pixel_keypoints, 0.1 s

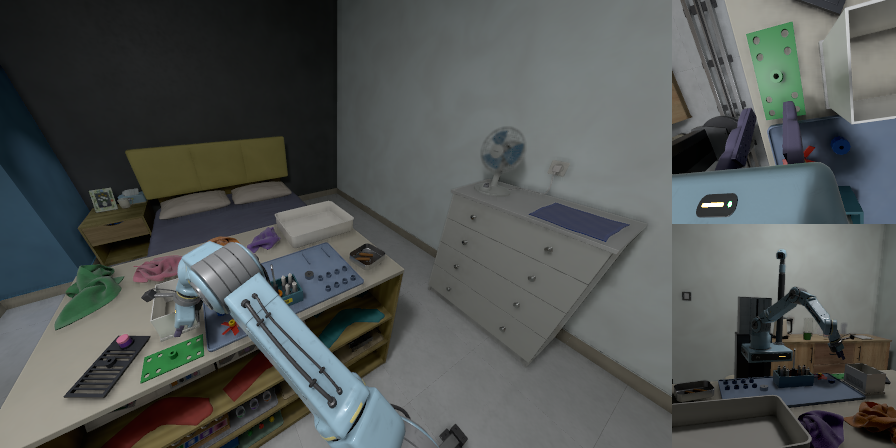R -479 300 694, -43 87 23, -50 -44 75, 33. Base. Camera 729, 0 -86 -50

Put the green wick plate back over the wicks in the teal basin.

R354612518343668518343648517 B500500500
